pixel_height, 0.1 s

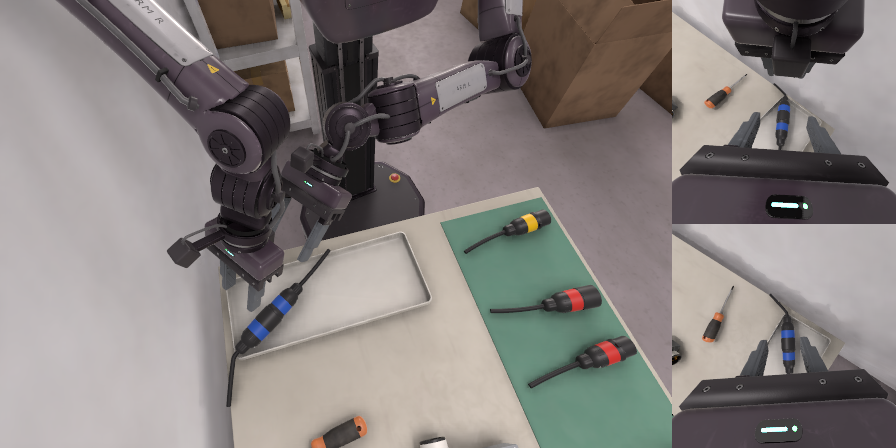R -185 537 182, -27 91 -33, -78 0 63, 46. L -118 537 267, -50 60 -62, -78 0 63, 67. Camera 757, -6 87 48, 100 7 0

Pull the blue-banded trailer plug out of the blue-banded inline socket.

R241291218 L287241218
